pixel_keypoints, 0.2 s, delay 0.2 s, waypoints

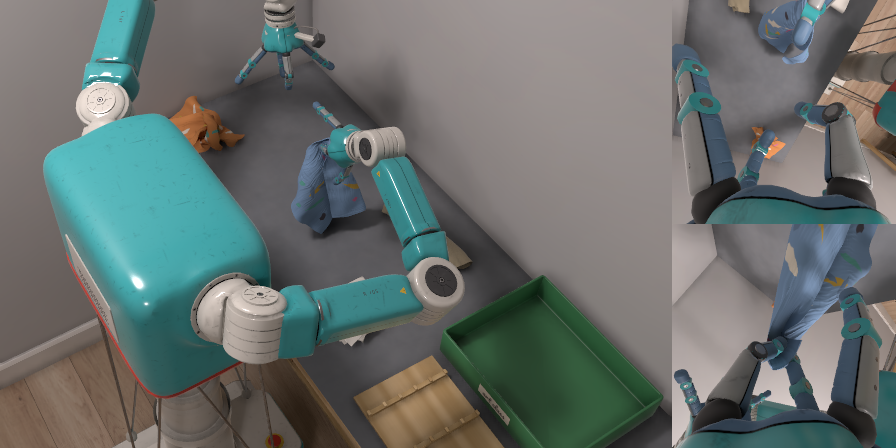R -18 -160 1728, -48 -9 87, -84 34 -42, 0, tips 0 -5 125, 76 0 122, 0 5 128, -85 0 118. L -102 -299 1728, 4 76 65, 23 62 -75, 36, tips 0 24 123, 95 0 110, 0 -25 123, -96 0 108. Base. Camera 1484, 2 -65 -76

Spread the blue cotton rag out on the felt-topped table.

R519364482498371486487378485t500520486i501500500m500466478r499500500 L439198510454287506440271508t500501500i502500498m500499501r499500500 B500500500
